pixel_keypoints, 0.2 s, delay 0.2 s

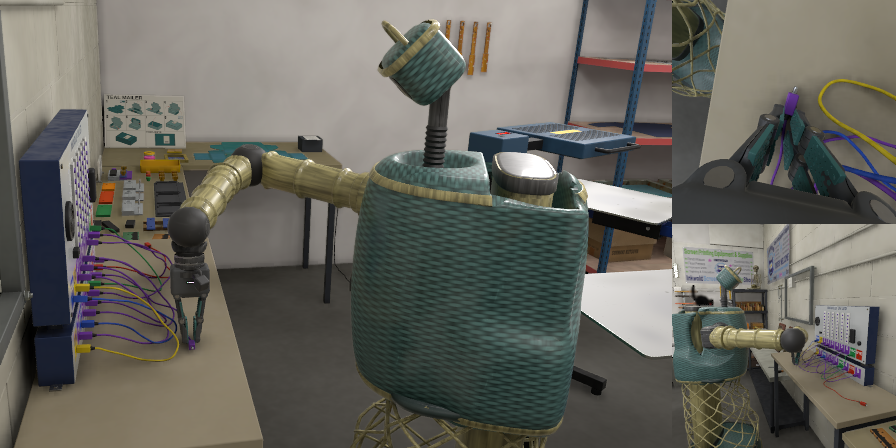R -316 234 1451, -2 99 16, -97 2 -26, 12. Base. Camera 694, 5 -95 -30

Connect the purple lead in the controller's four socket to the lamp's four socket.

R353537488359618487350620489
